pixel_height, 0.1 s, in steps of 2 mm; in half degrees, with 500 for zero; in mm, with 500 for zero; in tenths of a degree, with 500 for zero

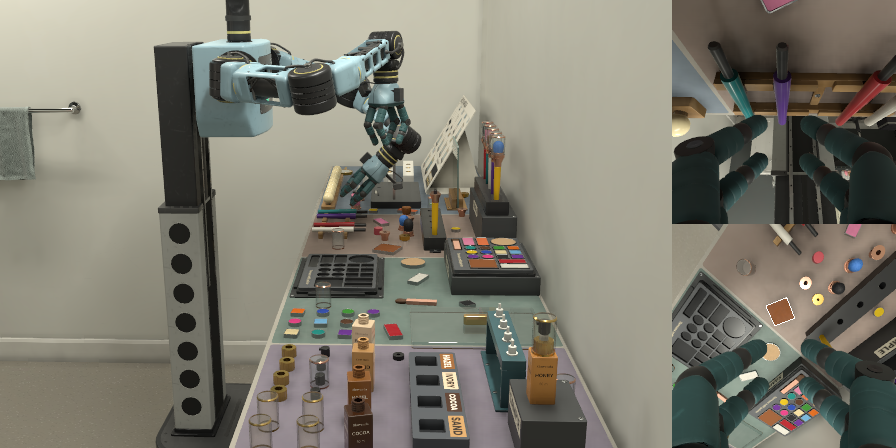R 118 328 1918, 2 100 -5, 76 2 65, 27, tips 19 -21 131, 19 21 131, -19 21 131, -19 -22 131. L 29 525 2163, -69 72 4, -6 0 -100, 26, tips 19 21 131, 19 -21 131, -19 -22 131, -19 22 131. Base. Camera 1424, 0 27 96, 100 2 0

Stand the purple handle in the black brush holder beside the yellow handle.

R386138548500500500501t500500500i500500500m500501500r500500500 L339199442500500500501t500500500i500500500m500500500r500500500 B500500500
